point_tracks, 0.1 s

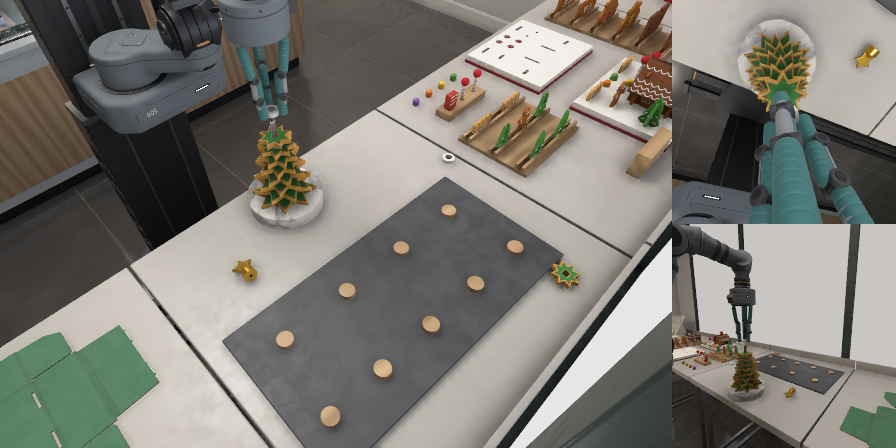R -114 -206 804, 3 64 77, 36 71 -60, 25. Base. Camera 725, -3 -64 -77
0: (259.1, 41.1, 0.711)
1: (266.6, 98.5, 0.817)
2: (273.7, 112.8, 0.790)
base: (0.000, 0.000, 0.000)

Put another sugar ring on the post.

0: (258.9, 44.7, 0.716)
1: (266.7, 102.1, 0.820)
2: (272.9, 114.8, 0.796)
